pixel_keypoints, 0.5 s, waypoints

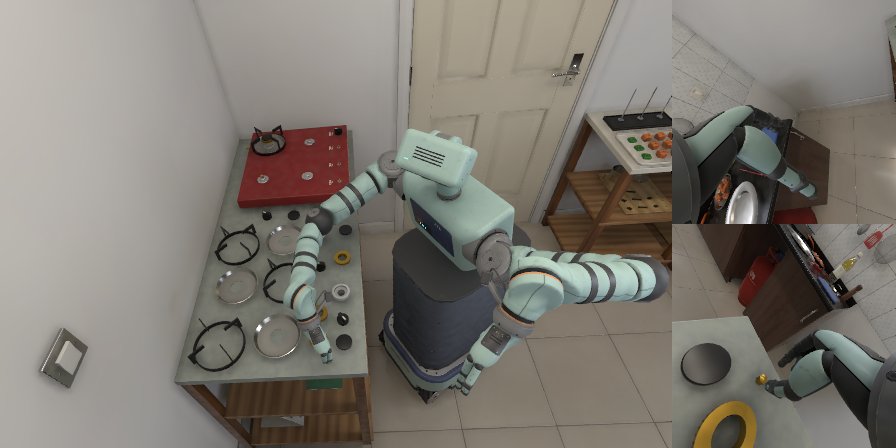R -30 373 1118, 9 67 73, 40 65 -65, 13, tips 13 21 104, 13 58 105, 5 36 62. L 261 265 724, 9 68 73, 70 -57 43, 81, tips 13 10 103, 18 -89 104, 3 -90 105. Base. Camera 1118, -9 -67 -73

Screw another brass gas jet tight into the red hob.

R484671522487693517491705522t500504500i500496500m500500500 L651666500 B500500500
